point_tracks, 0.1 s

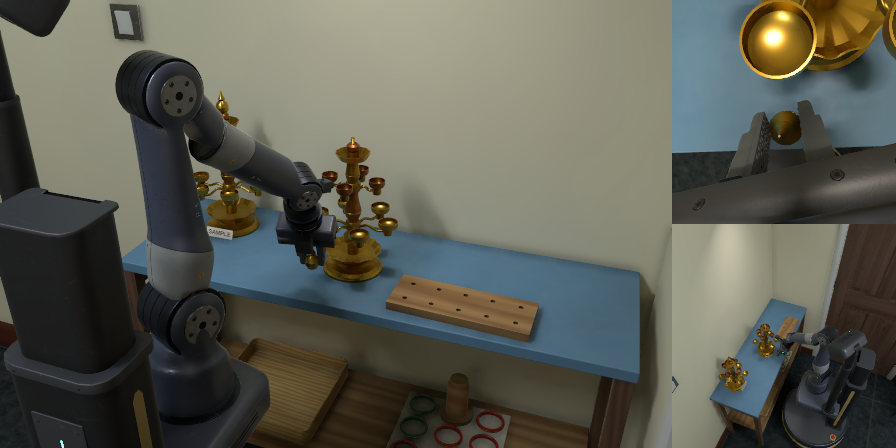R -48 69 1383, 8 61 79, 98 7 -16, 27. Base. Camera 774, -1 -89 -46
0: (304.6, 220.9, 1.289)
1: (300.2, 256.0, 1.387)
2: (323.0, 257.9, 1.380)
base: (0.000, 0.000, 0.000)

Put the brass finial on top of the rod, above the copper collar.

0: (307.0, 197.2, 1.259)
1: (308.2, 235.3, 1.355)
2: (318.3, 236.0, 1.352)
